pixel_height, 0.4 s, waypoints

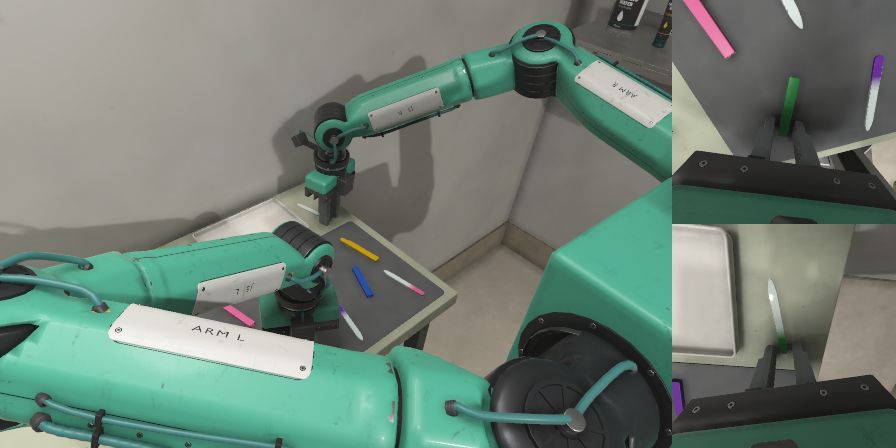R 18 674 835, 0 100 0, 56 0 83, 22. L -26 672 488, 0 100 -1, 98 0 20, 24. Camera 684, 3 64 77, 100 -5 0

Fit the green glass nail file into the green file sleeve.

R328214011500500500478 L298350014500500500476
